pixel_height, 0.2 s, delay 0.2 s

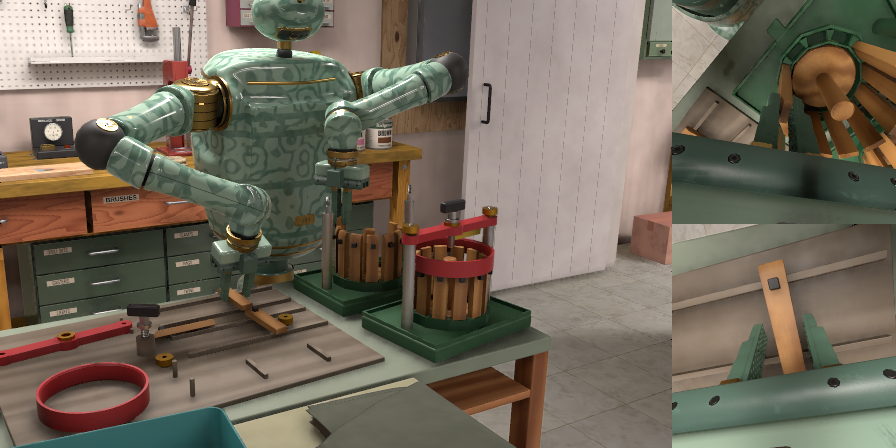R -201 530 1412, -17 95 27, 84 0 54, 39. L 16 408 1554, -1 100 0, 90 1 -44, 11. Base. Camera 570, 0 26 96, 100 -1 0

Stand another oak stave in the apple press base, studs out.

R234293034500500500461 L340224146499501501489 B500500500
